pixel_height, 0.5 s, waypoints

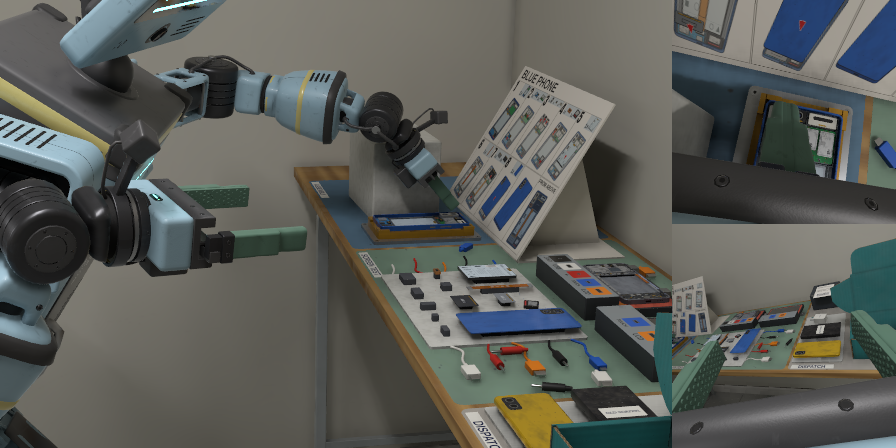R -63 288 997, 87 7 50, 49 8 -87, 110. L 216 534 1965, 63 77 12, 19 0 -98, 0. Base. Camera 585, 0 28 96, 100 -1 0

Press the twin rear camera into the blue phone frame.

L449210033500500500500 B500500500
